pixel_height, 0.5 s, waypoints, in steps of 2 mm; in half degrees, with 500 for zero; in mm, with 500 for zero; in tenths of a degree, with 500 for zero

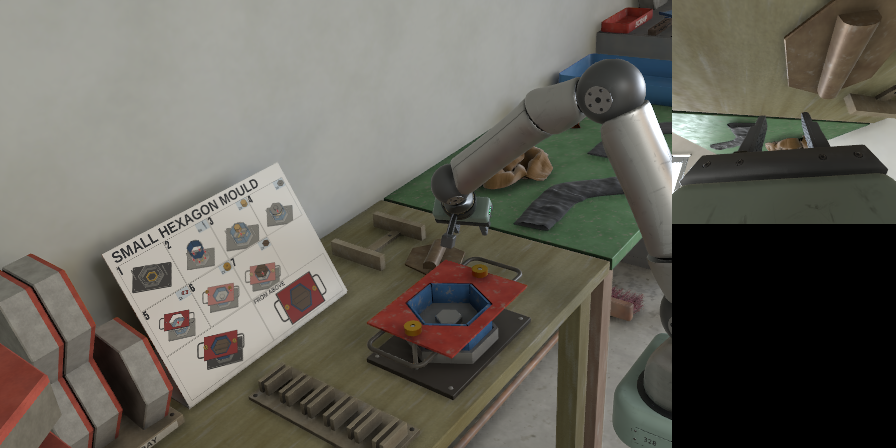R 198 801 1444, 23 77 59, -93 0 36, 50. Base. Camera 1660, -5 46 88, 99 11 0

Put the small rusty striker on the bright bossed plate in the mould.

R436236433492498503500
